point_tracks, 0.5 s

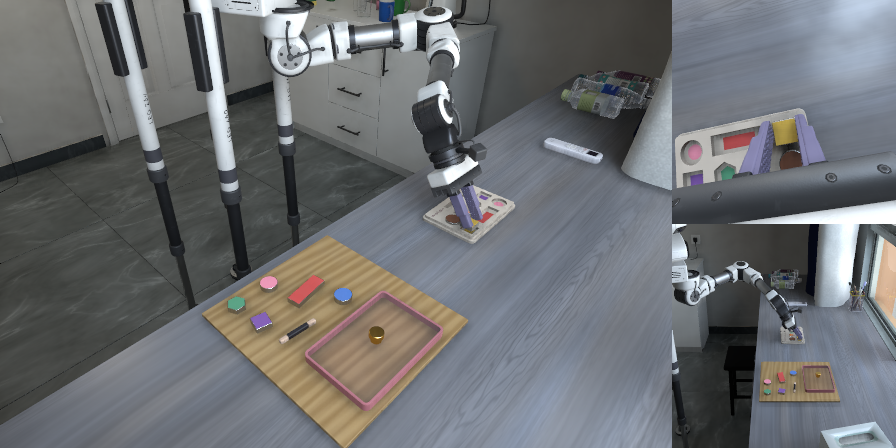R 276 -12 932, 40 90 18, -70 43 -57, 27. Base. Camera 1362, 0 -81 -59
0: (449.6, 162.7, 0.910)
1: (476.4, 212.3, 0.945)
2: (464.2, 222.0, 0.919)
base: (0.000, 0.000, 0.000)

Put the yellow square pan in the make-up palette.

0: (449.9, 166.2, 0.914)
1: (475.9, 216.2, 0.947)
2: (465.2, 224.6, 0.924)
